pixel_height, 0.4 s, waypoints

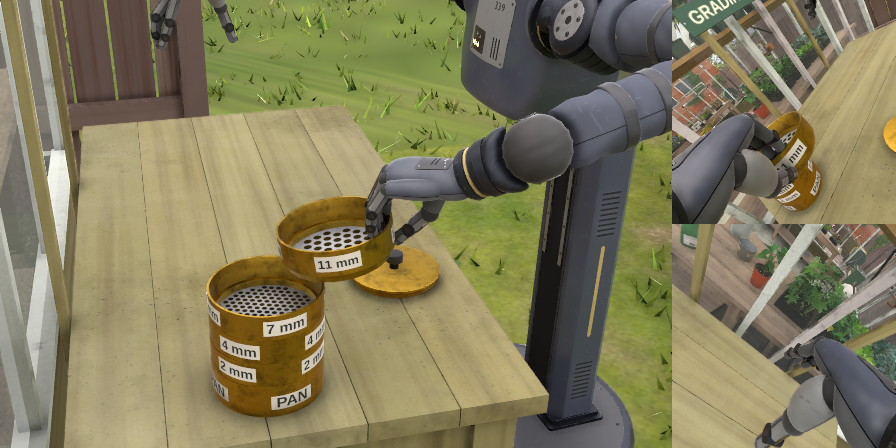R -230 397 1406, 0 100 0, -95 0 -31, 96, tips 15 -12 123, 21 106 124, 4 106 125, -13 107 122, -28 104 102. L 69 500 930, -31 93 17, 85 36 -39, 1, tips 16 -37 124, 21 -56 125, 4 -50 124, -12 -49 122, -28 -58 109. Base. Camera 708, 0 47 88, 100 0 0

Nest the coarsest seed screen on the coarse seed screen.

R196037311 L331245205499508499499t498486495i499507498m500502499r500502499l500501500 B500500500
